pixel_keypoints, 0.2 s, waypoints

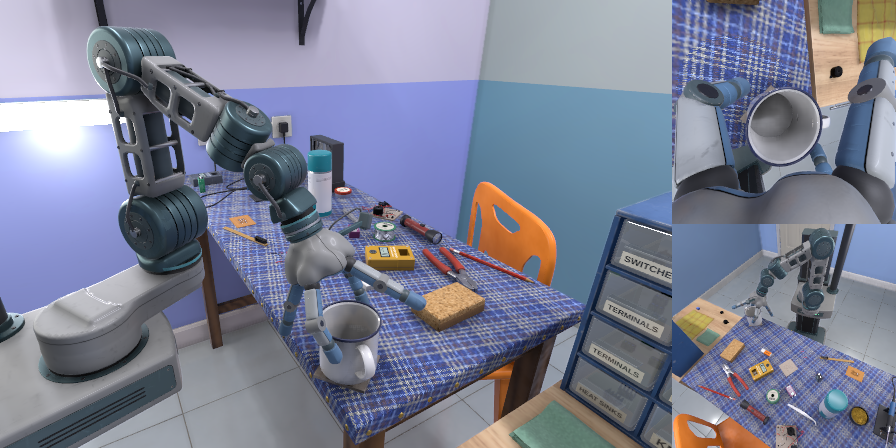R 21 157 614, 41 89 20, -35 35 -87, 119, tips 0 -69 157, 120 0 142, 0 69 158, -121 0 140. Camera 1348, 1 -92 -40

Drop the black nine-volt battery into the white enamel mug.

R480547499525610502495690496t500499500i504500497m500501500r498500499
